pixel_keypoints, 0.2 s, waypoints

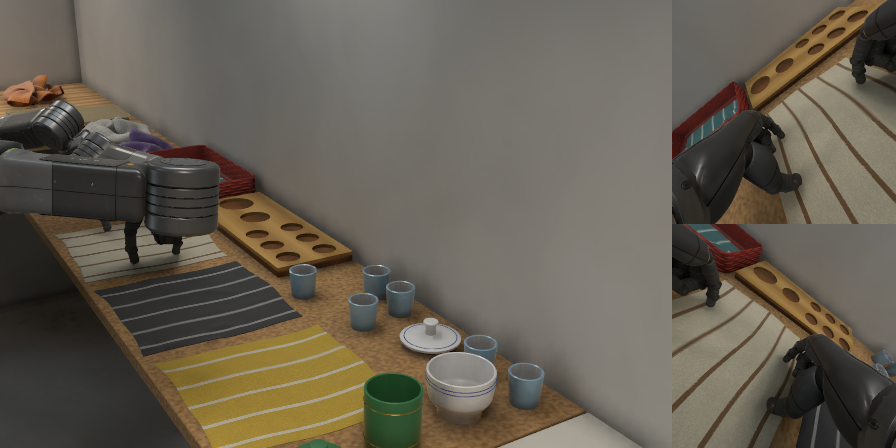R -317 49 1514, -7 90 43, 82 -19 54, 41, tips 15 8 124, 15 85 126, 6 44 74, -10 41 66, -21 39 59. L -401 -5 1660, 4 96 26, -91 14 -39, 42, tips 15 -8 124, 15 -85 126, 7 -44 75, -10 -40 66, -21 -39 59. Base. Camera 602, 0 -94 -35

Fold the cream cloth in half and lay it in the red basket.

R318450501305548502334538500t500500500i500500500m500500500r500500499l500500499 L286406501278500501307494500t500500500i500500500m500500500r500500500l500500500 B500500500
